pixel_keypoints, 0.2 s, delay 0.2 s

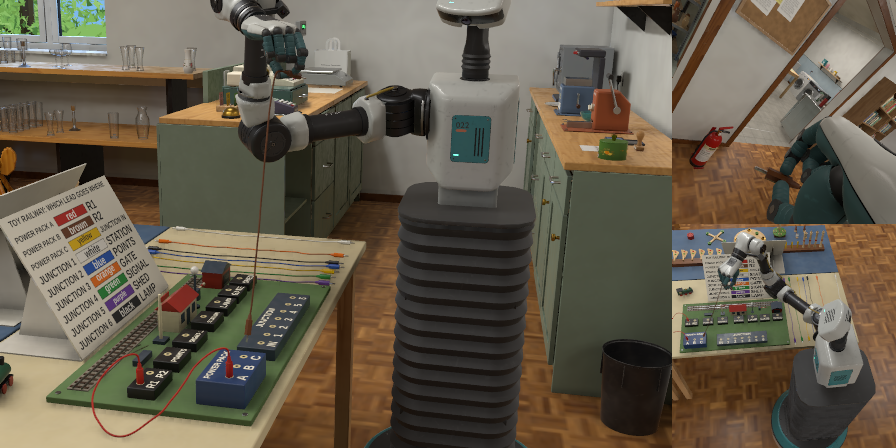R -80 -269 1470, 25 97 -4, 60 -19 -77, 1, tips 18 34 107, 19 55 108, 7 46 63, -10 43 56, -22 41 51. Base. Camera 1416, 2 -96 -26

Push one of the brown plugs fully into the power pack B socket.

R440188501454282500458278503t501507497i502491494m500500500r500500500l500500501
